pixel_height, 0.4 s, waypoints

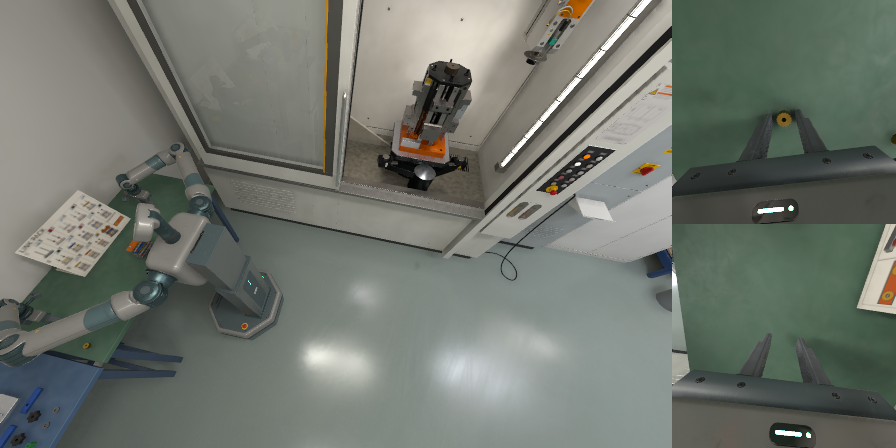R -1159 1382 941, 0 100 0, -98 0 20, 46. L -1405 1442 241, 0 100 0, 98 0 -19, 42. Base. Camera 1460, 5 85 52, 100 -5 0

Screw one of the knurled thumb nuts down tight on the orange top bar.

R151207078500501500500 L057319018499500501471 B500500500
